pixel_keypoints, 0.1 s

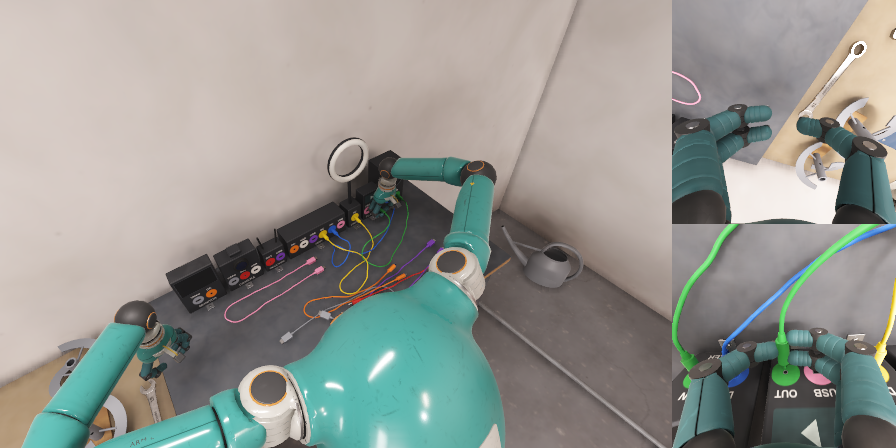R 177 -43 1356, 0 61 80, -83 44 -34, 6, tips 0 -13 128, 12 10 130, -12 10 130. L -413 342 883, -5 65 76, -52 63 -58, 24, tips 0 21 130, 12 -20 131, -12 -20 131. Base. Camera 994, -6 -69 -72

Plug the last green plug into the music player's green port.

R547449503545480501542482504t500518488i500484491m500485491 L319673500328715497343689502t500500500i500500500m500500500 B500500500
